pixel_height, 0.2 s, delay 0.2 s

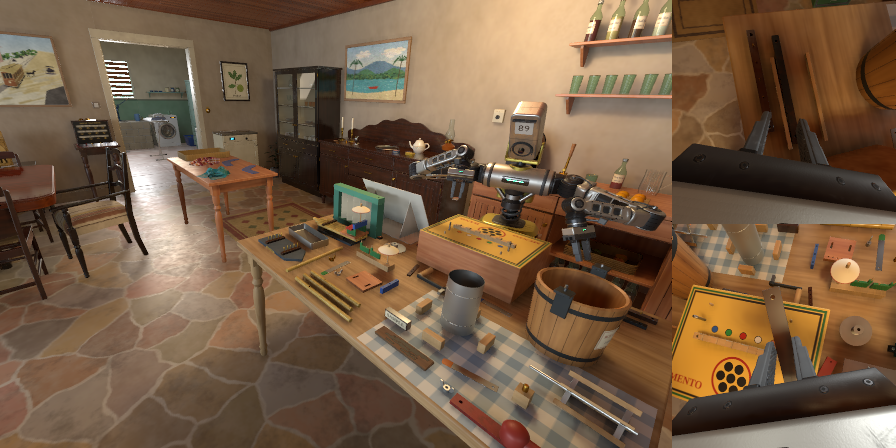R 552 411 1335, -23 84 -49, -91 0 42, 23. L 973 564 1056, 14 88 -46, -96 0 -29, 36. Base. Camera 729, 1 39 92, 100 -2 0

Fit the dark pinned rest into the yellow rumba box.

R455195318500500500477 L592266132501466501500 B500500500
